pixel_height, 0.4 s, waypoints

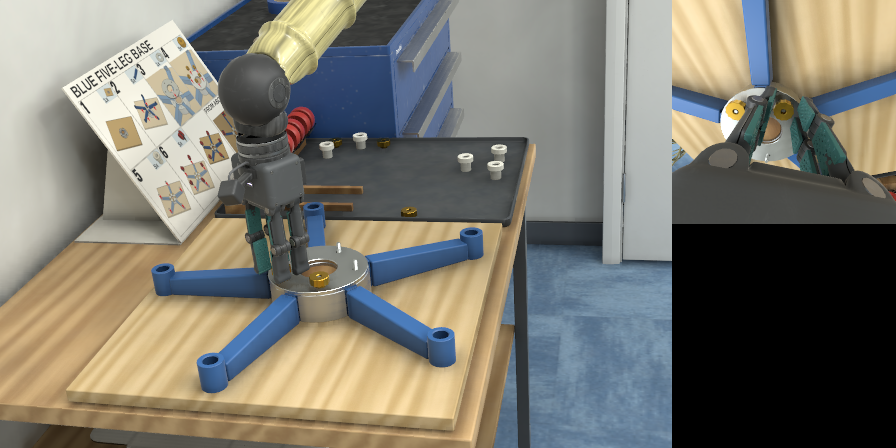R -130 565 1137, 1 100 0, -63 1 77, 31. Base. Camera 657, -4 42 91, 99 10 0

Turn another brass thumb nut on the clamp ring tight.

R279258092500501500470 B500500500
